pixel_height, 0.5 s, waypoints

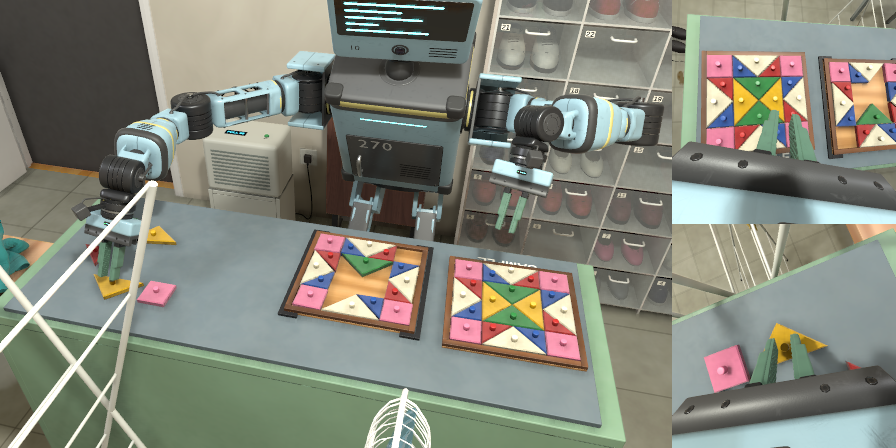R -464 802 894, -19 87 -45, -93 -1 37, 19. L 345 683 909, -26 83 -50, -89 -1 46, 15. Base. Camera 858, 1 60 80, 100 -1 0

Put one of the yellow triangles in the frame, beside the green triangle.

R110277042499499500504 L505225175 B500500500
